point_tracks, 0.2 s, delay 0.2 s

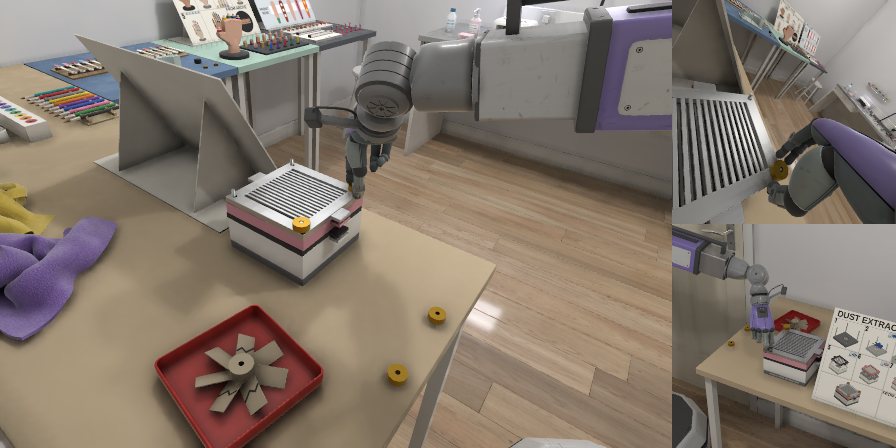R 33 -67 680, -4 81 58, -3 -59 81, 31, tips 15 24 122, 24 70 123, 6 71 123, -8 30 77, -18 31 69. Base. Camera 1216, 5 -81 -58
0: (360.9, 111.6, 0.610)
1: (356.3, 190.3, 0.660)
2: (354.2, 174.6, 0.701)
3: (0.015, 0.024, 0.122)
4: (0.024, 0.070, 0.123)
5: (0.006, 0.071, 0.123)
6: (-0.008, 0.030, 0.077)
7: (-0.018, 0.031, 0.069)
base: (0.000, 0.000, 0.000)

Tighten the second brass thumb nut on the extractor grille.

0: (361.1, 111.7, 0.610)
1: (355.9, 186.4, 0.670)
2: (354.8, 178.2, 0.691)
3: (0.015, 0.031, 0.122)
4: (0.024, 0.062, 0.123)
5: (0.006, 0.062, 0.123)
6: (-0.009, 0.032, 0.078)
7: (-0.018, 0.033, 0.070)
